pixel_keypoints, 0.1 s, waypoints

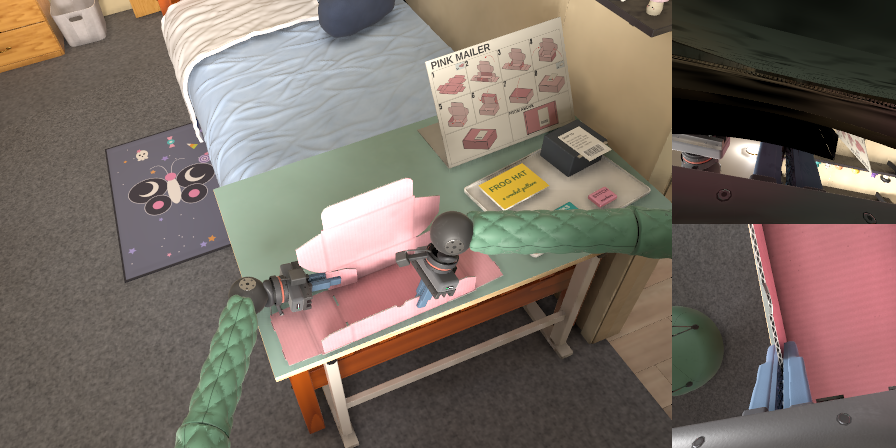R 189 171 1257, -20 73 65, -38 -67 64, 3. L -3 128 1336, 94 -17 29, -32 -69 64, 6. Base. Camera 1129, -10 -65 -75

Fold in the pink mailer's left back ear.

R600558501584616503581609499 L451599494496572501503592493 B500500500
